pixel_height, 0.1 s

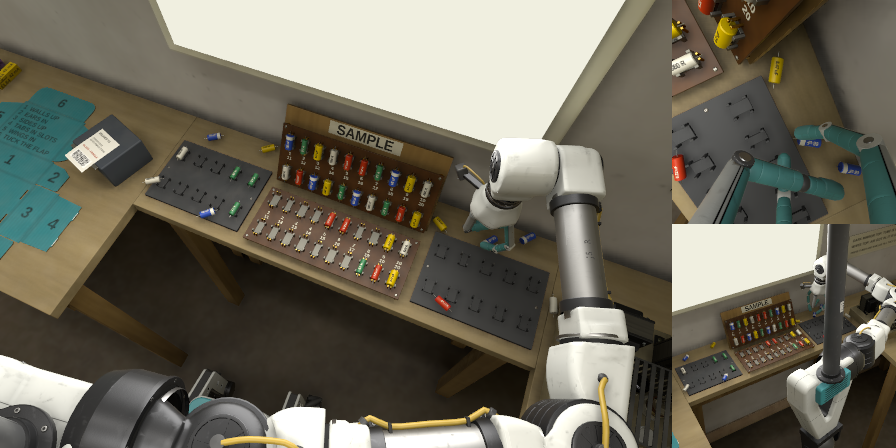R 265 821 399, 5 99 11, 98 -7 19, 50, tips 0 53 154, 17 10 199, -18 10 200. Base. Camera 873, -2 88 47, 100 2 0

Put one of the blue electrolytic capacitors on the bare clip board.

R487233033502465497501t500500500i500500500m499500500 B500500500
